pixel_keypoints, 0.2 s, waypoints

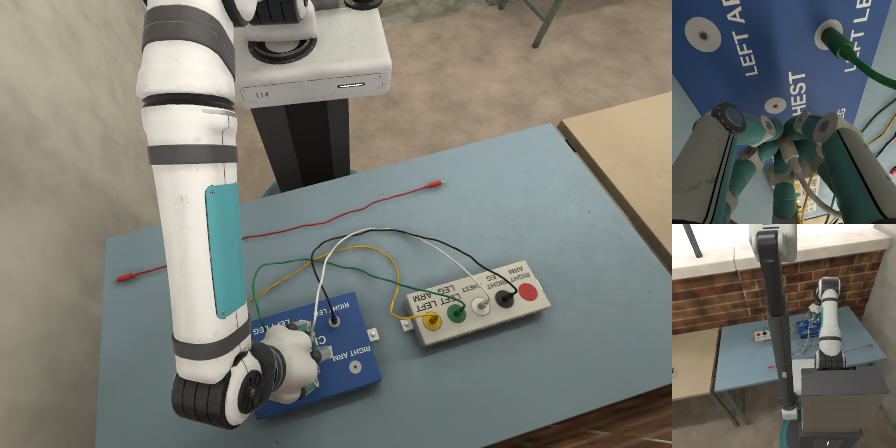R -47 225 578, 29 24 93, 66 -75 -2, 9, tips 0 -15 143, 12 -3 146, 8 10 142, -6 8 142, -10 -3 145. Base. Camera 1522, -5 -46 -89

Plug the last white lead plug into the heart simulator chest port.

R435708509467698504476688501t500516490i467508472m487483485r513482484l532508473 B500500500
